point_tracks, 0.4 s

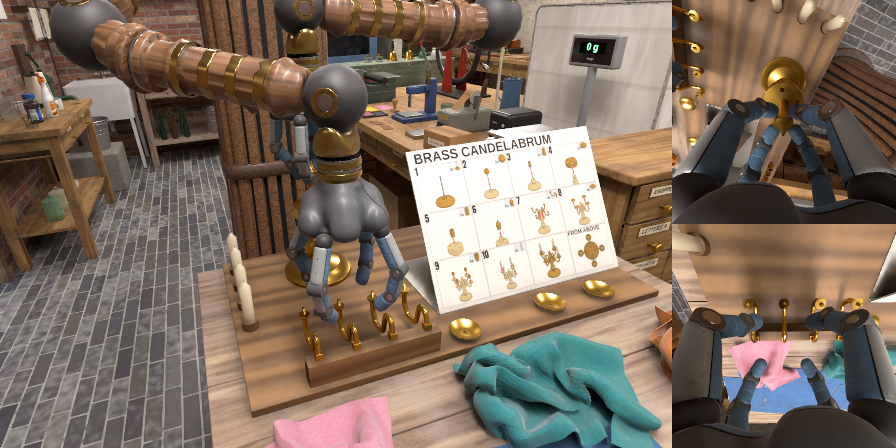R 17 102 647, 6 92 39, 89 12 -44, 87, tips 0 -54 178, 54 0 179, 0 53 179, -54 0 179. L -49 -103 836, 4 90 44, -99 -2 14, 28, tips 0 23 179, 25 0 179, 0 -24 179, -24 0 178. Base. Camera 515, -4 -90 -44
0: (341.5, 217.4, 0.600)
1: (315.0, 284.4, 0.670)
2: (379.5, 298.2, 0.623)
3: (0.000, -0.054, 0.178)
4: (0.054, 0.000, 0.179)
5: (0.000, 0.053, 0.179)
6: (-0.054, 0.000, 0.179)
10: (305.1, 107.3, 0.783)
11: (297.6, 169.9, 0.839)
12: (321.9, 170.0, 0.832)
13: (0.000, 0.023, 0.179)
14: (0.025, 0.000, 0.179)
15: (0.000, -0.024, 0.179)
16: (-0.024, 0.000, 0.178)
base: (0.000, 0.000, 0.000)

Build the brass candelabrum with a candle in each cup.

0: (341.6, 217.3, 0.600)
1: (315.1, 284.3, 0.670)
2: (379.6, 298.2, 0.623)
3: (0.000, -0.053, 0.178)
4: (0.053, 0.000, 0.179)
5: (0.000, 0.054, 0.179)
10: (305.2, 107.4, 0.783)
11: (301.9, 170.0, 0.838)
12: (317.8, 170.1, 0.833)
13: (0.000, 0.017, 0.177)
14: (0.017, 0.000, 0.176)
15: (0.000, -0.016, 0.176)
16: (-0.018, 0.000, 0.176)
